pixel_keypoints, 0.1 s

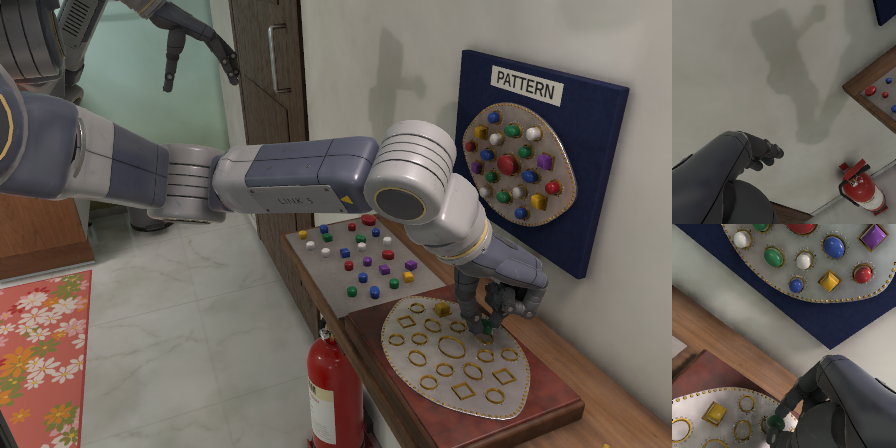R 170 109 572, 4 88 47, 93 -20 31, 2, tips 15 34 125, 16 59 126, 7 43 68, -10 41 60, -21 40 54. L -243 -257 911, 3 88 47, -93 20 -31, 96, tips 15 12 123, 21 -106 124, 4 -106 125, -13 -107 122, -28 -104 102. Base. Camera 424, -4 -88 -47

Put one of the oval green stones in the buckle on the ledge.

R660509502642650502655643500t501505498i501495498m500500500r500500499l500500500 L354180500 B500500500
